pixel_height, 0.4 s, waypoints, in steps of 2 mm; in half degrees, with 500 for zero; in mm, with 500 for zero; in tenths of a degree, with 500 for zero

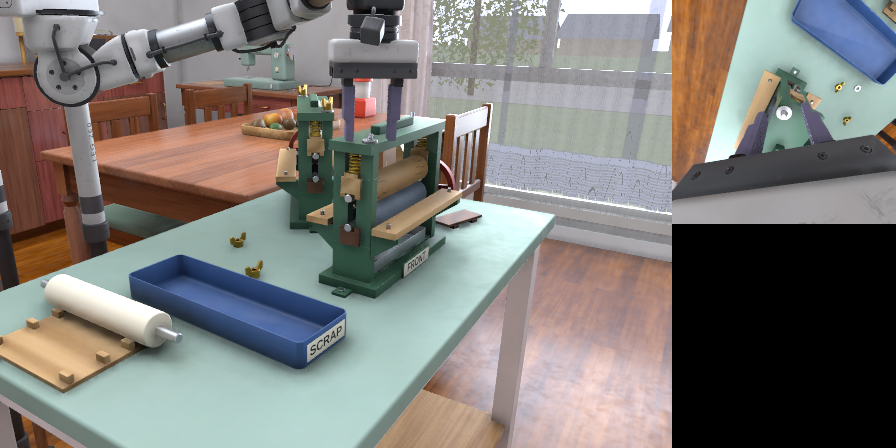R 49 136 779, 0 100 0, -99 0 -14, 48. Base. Camera 1229, 0 33 94, 100 -1 0

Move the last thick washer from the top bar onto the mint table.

R369133545500500500487
